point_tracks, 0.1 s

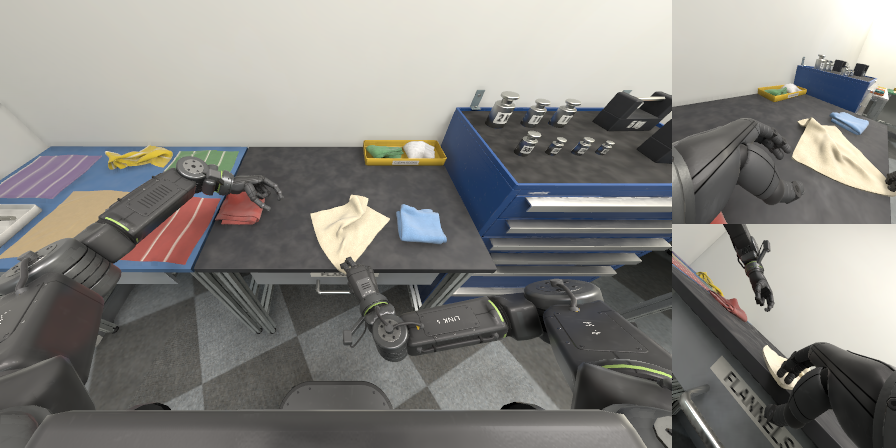R 32 137 600, -21 4 98, -26 -96 -2, 35, tips 13 15 104, 20 63 105, 5 63 105, -8 34 55, -18 33 51. L -177 -62 632, 67 70 25, -50 67 -55, 37, tips 13 -15 104, 20 -64 106, 5 -64 105, -8 -34 55, -18 -33 50. Base. Head 0 50. Camera 1347, 0 -64 -77
0: (361.7, 284.2, 0.483)
1: (349.6, 284.0, 0.601)
2: (344.2, 264.1, 0.600)
3: (0.013, 0.015, 0.104)
4: (0.020, 0.063, 0.105)
5: (0.005, 0.063, 0.105)
6: (-0.008, 0.034, 0.055)
7: (-0.018, 0.033, 0.051)
10: (239.3, 168.4, 0.602)
11: (265.5, 207.2, 0.617)
12: (278.6, 194.9, 0.648)
13: (0.013, -0.015, 0.104)
14: (0.020, -0.064, 0.106)
15: (0.005, -0.064, 0.105)
16: (-0.008, -0.034, 0.055)
17: (-0.018, -0.033, 0.050)
base: (0.000, 0.000, 0.000)
head: (-0.001, 0.874)

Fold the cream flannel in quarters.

0: (363.6, 291.1, 0.487)
1: (349.2, 284.2, 0.606)
2: (344.6, 265.5, 0.599)
4: (0.019, 0.062, 0.105)
5: (0.005, 0.061, 0.105)
6: (-0.008, 0.033, 0.055)
10: (239.4, 168.5, 0.603)
11: (265.5, 207.3, 0.617)
12: (278.6, 194.9, 0.648)
13: (0.013, -0.014, 0.104)
15: (0.005, -0.063, 0.104)
head: (0.001, 0.874)
